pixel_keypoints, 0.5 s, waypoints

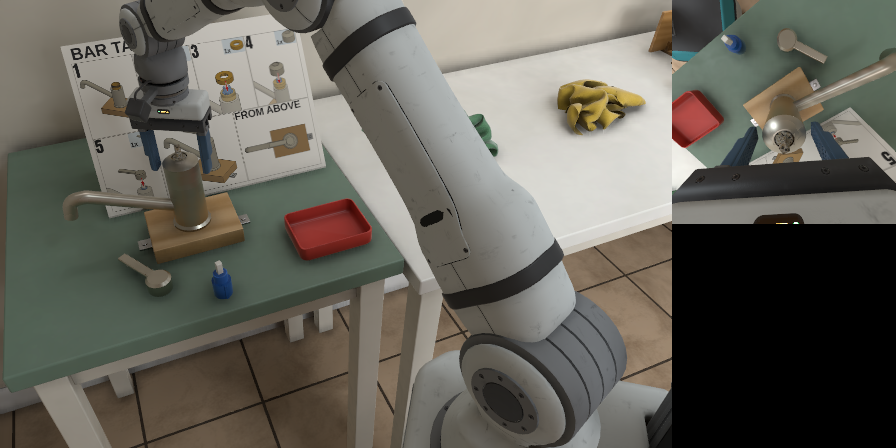R -247 -97 938, 0 76 65, -100 -6 7, 73. Base. Camera 687, 0 -76 -65

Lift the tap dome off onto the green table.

R332314506366415507327412504 B500500500
